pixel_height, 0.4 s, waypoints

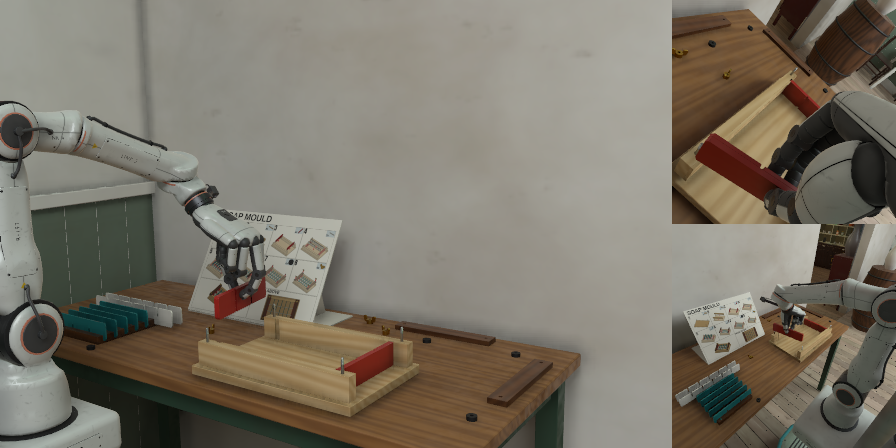R -214 397 1565, 2 100 -1, 92 -2 -40, 6, tips 22 53 176, 34 80 178, 9 80 178, -14 60 80, -31 59 73. Base. Camera 558, 0 16 99, 100 2 0

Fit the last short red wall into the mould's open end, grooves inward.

R247295150499521500494t503531487i497484493m499483492r500500500l501500500 B500500500
